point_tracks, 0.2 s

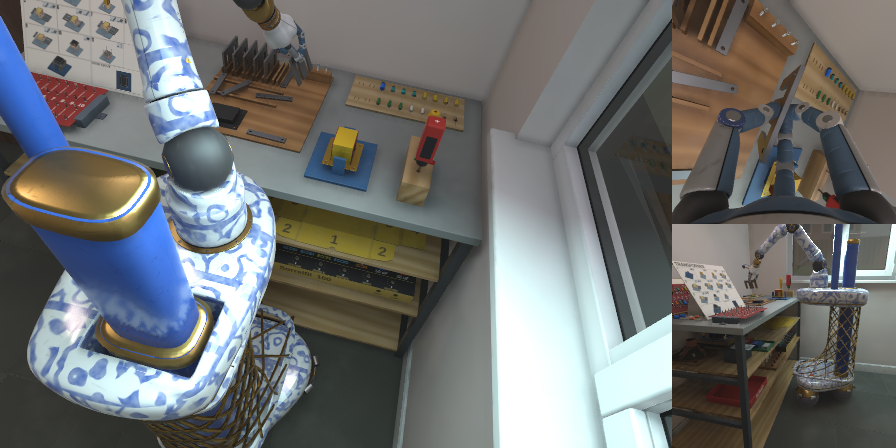R -103 -475 1132, 38 18 91, 92 5 -40, 1, tips 0 -12 146, 6 4 145, -4 4 145. Base. Camera 1628, 10 -62 -78
0: (276.1, 26.8, 1.024)
1: (294.8, 54.0, 1.137)
2: (301.3, 53.1, 1.128)
3: (0.000, -0.012, 0.146)
4: (0.006, 0.004, 0.145)
5: (-0.004, 0.004, 0.145)
base: (0.000, 0.000, 0.000)

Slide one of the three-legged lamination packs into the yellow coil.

0: (276.3, 39.5, 1.011)
1: (297.7, 67.2, 1.122)
2: (311.4, 62.8, 1.097)
3: (0.000, 0.011, 0.130)
4: (-0.021, -0.012, 0.121)
5: (0.023, -0.014, 0.120)
